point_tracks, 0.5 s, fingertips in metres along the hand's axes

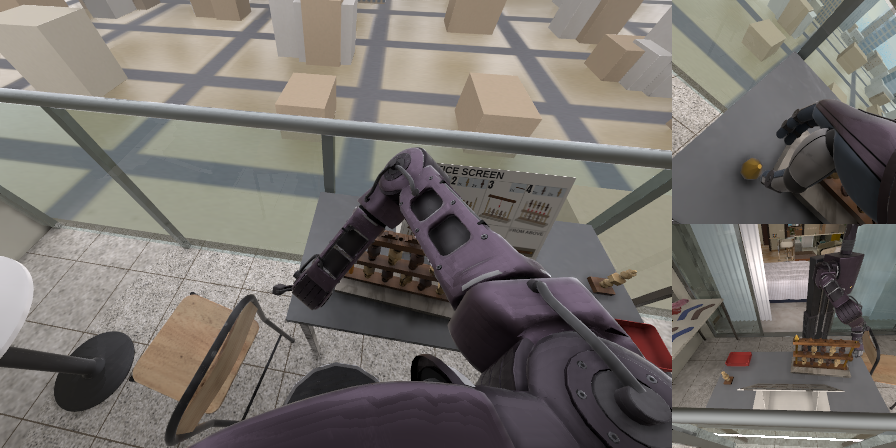R -46 157 664, -1 63 78, 13 -77 63, 41, tips 13 13 104, 20 65 105, 6 66 105, -8 34 55, -18 33 50. Base. Head -15 54. Camera 723, 0 -58 -81
0: (316.0, 257.8, 0.571)
1: (316.2, 291.4, 0.645)
2: (320.0, 270.9, 0.683)
3 thumb: (0.013, 0.013, 0.104)
4 index: (0.020, 0.065, 0.105)
5 middle: (0.006, 0.066, 0.105)
6 ring: (-0.008, 0.034, 0.055)
7 little: (-0.018, 0.033, 0.050)
base: (0.000, 0.000, 0.000)
head: (-0.255, 0.949)

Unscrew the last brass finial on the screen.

0: (310.7, 214.8, 0.475)
1: (316.2, 260.8, 0.547)
2: (314.1, 239.2, 0.586)
3 thumb: (0.013, 0.012, 0.105)
4 index: (0.020, 0.066, 0.105)
6 ring: (-0.008, 0.033, 0.055)
7 little: (-0.017, 0.033, 0.049)
